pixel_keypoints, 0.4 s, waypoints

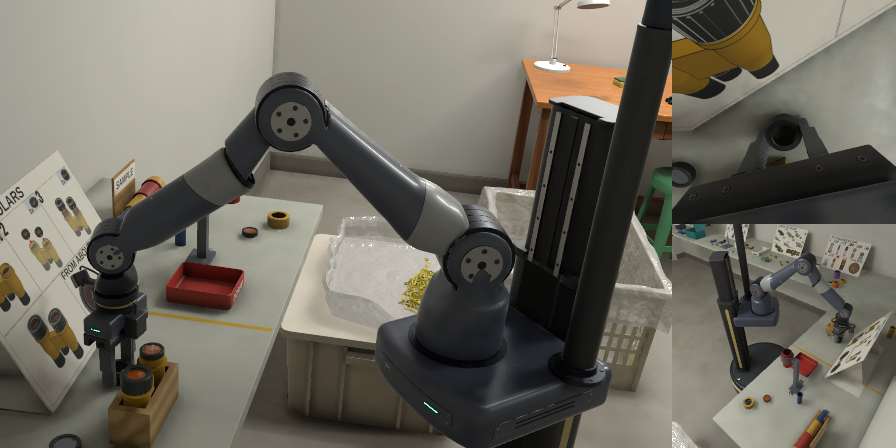R -352 236 1309, -8 91 41, 32 -37 87, 43. Base. Camera 1579, 8 -91 -41

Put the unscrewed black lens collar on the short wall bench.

R281620500270734497296698503
